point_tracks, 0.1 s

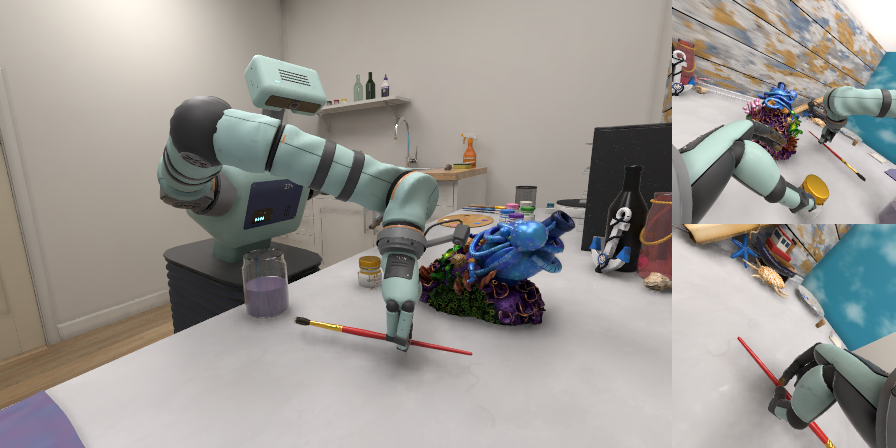R 85 153 419, 4 98 19, -35 19 -92, 0, tips 15 30 90, 16 44 91, 5 38 54. L 116 7 720, -56 51 -65, -79 -9 61, 70, tips 12 2 105, 18 -80 106, 4 -80 106. Camera 254, -4 -98 -20
0: (403.0, 252.8, 0.396)
1: (404.2, 341.1, 0.428)
2: (401.5, 349.6, 0.410)
3: (0.015, 0.030, 0.090)
4: (0.016, 0.044, 0.091)
5: (0.005, 0.038, 0.054)
10: (412.0, 200.0, 0.798)
11: (371.3, 224.3, 0.747)
12: (408.4, 228.2, 0.692)
13: (0.012, 0.002, 0.105)
14: (0.018, -0.080, 0.106)
15: (0.004, -0.080, 0.106)

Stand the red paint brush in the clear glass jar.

0: (390.1, 219.1, 0.391)
1: (397.7, 308.3, 0.428)
2: (395.5, 316.4, 0.409)
3: (0.015, 0.033, 0.089)
4: (0.016, 0.041, 0.090)
5: (0.005, 0.037, 0.055)
10: (411.9, 199.9, 0.798)
11: (371.2, 224.3, 0.747)
12: (408.3, 228.2, 0.693)
14: (0.018, -0.081, 0.106)
15: (0.004, -0.081, 0.106)
